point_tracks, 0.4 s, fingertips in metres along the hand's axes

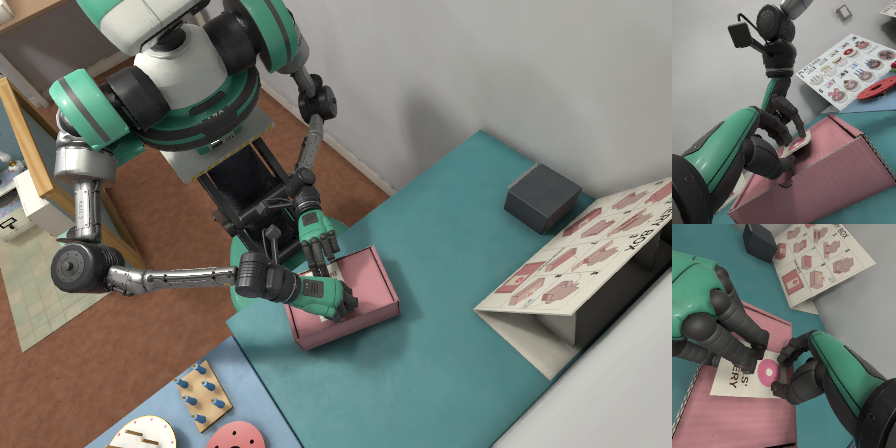R -4 171 870, 20 54 82, 98 -9 -18, 30, tips 15 24 125, 23 69 125, 6 69 125, -10 40 66, -21 39 60. L -31 107 907, 32 94 15, -6 -14 99, 21, tips 15 -28 124, 23 -64 125, 6 -64 125, -10 -39 64, -21 -39 59. Camera 1633, -17 -55 -82
0: (319.5, 280.1, 0.772)
1: (321.4, 305.0, 0.875)
2: (344.6, 303.6, 0.866)
3 thumb: (0.015, 0.024, 0.125)
4 index: (0.023, 0.069, 0.125)
5 middle: (0.006, 0.069, 0.125)
6 ring: (-0.010, 0.040, 0.066)
7 little: (-0.021, 0.039, 0.060)
10: (302.9, 220.4, 0.889)
11: (320.7, 269.4, 0.927)
12: (321.1, 274.2, 0.886)
13 thumb: (0.015, -0.028, 0.124)
14 index: (0.023, -0.064, 0.125)
15 middle: (0.006, -0.064, 0.125)
16 ring: (-0.010, -0.039, 0.064)
17 little: (-0.021, -0.039, 0.059)

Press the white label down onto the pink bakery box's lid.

0: (319.8, 281.4, 0.777)
1: (321.8, 306.0, 0.880)
2: (345.0, 304.5, 0.871)
3 thumb: (0.015, 0.024, 0.124)
7 little: (-0.021, 0.039, 0.059)
10: (303.5, 221.2, 0.889)
11: (321.2, 270.1, 0.927)
12: (321.6, 274.9, 0.887)
13 thumb: (0.015, -0.029, 0.124)
16 ring: (-0.010, -0.040, 0.066)
17 little: (-0.021, -0.040, 0.059)
